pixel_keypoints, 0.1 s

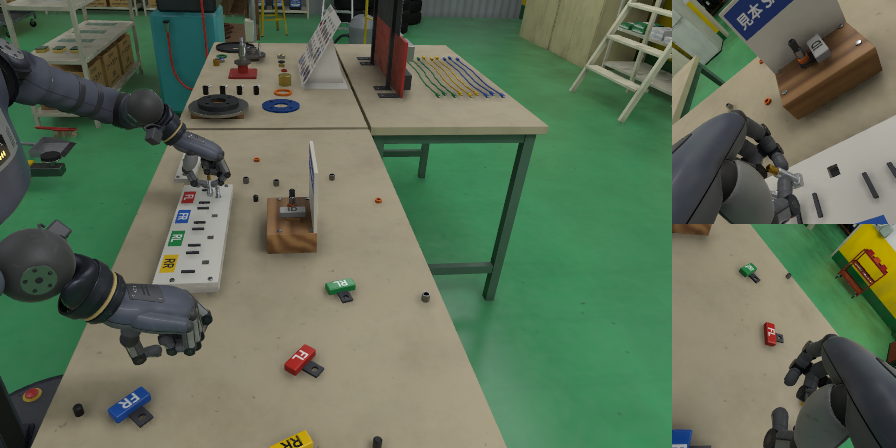R -212 168 658, 2 84 55, 88 -28 40, 14, tips 17 27 107, 18 67 108, 6 44 74, -10 40 67, -21 39 60. L -285 -83 1149, 2 84 54, -97 14 -18, 0, tips 18 -35 106, 19 -54 108, 7 -45 62, -10 -42 56, -22 -41 51. Base. Camera 621, 3 -85 -52

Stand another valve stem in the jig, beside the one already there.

R319583500324697499352680502t500500500i500500500m500500500r500500500l500500500 L370391490374465491383463491t501494497i501505497m500500500r500500500l500500500 B500500500
